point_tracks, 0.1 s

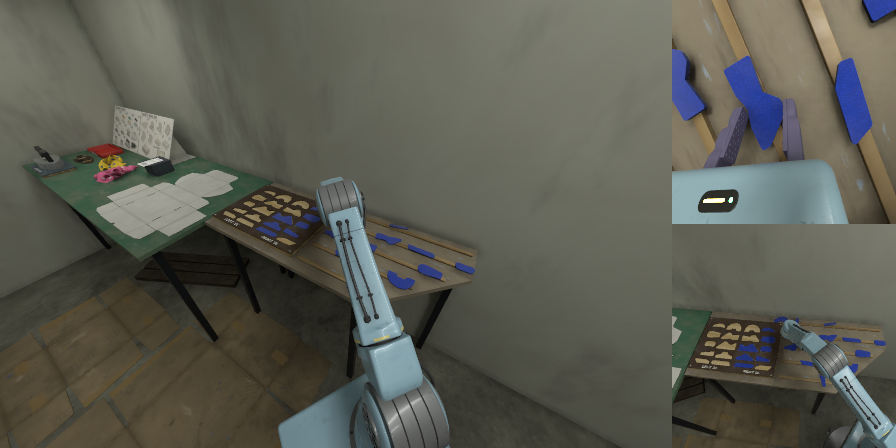R 77 79 865, 45 89 11, -71 43 -56, 43. Head -26 38. Camera 620, 0 -79 -62
0: (341.0, 215.7, 0.852)
1: (360.2, 239.5, 0.883)
2: (349.5, 247.3, 0.848)
head: (-0.455, 0.663)

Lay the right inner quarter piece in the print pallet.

0: (341.0, 214.5, 0.848)
1: (360.1, 238.6, 0.878)
2: (349.8, 246.0, 0.845)
